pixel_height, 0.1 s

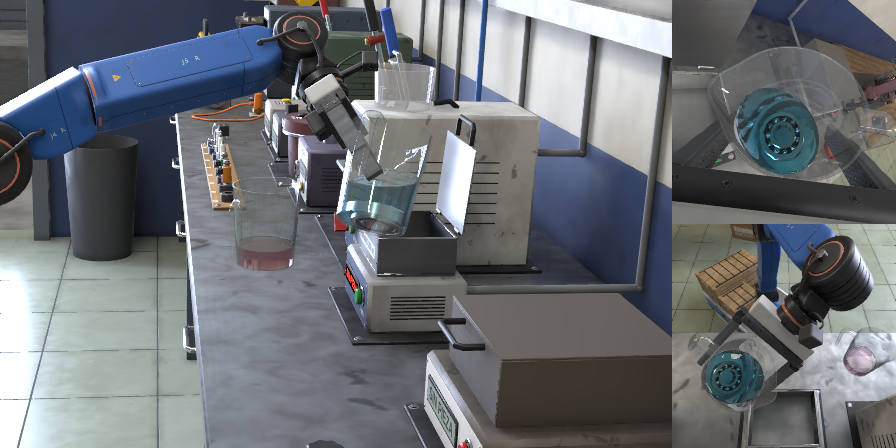R 81 369 1547, 48 62 -62, -30 -55 -78, 118. Camera 603, 1 27 96, 100 -4 0

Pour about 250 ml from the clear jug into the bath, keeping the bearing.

R381187233489500504490
